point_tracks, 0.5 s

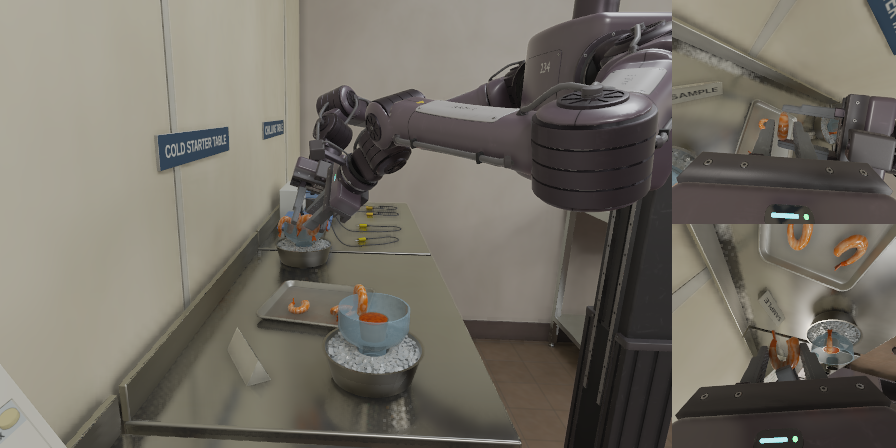R -52 -4 853, -22 90 -38, 94 29 15, 44. L -43 -14 829, -58 51 64, 7 -75 66, 26. Base. Camera 435, 2 -97 -25
0: (322.2, 167.9, 0.899)
1: (292.2, 216.0, 0.849)
2: (323.9, 225.7, 0.858)
10: (350.3, 179.0, 0.753)
11: (313.3, 206.8, 0.844)
12: (310.7, 224.8, 0.814)
base: (0.000, 0.000, 0.000)

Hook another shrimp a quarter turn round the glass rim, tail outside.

0: (322.0, 167.6, 0.899)
1: (288.2, 214.5, 0.847)
2: (327.3, 226.5, 0.860)
10: (350.6, 178.9, 0.753)
11: (313.2, 209.0, 0.841)
12: (311.3, 222.3, 0.818)
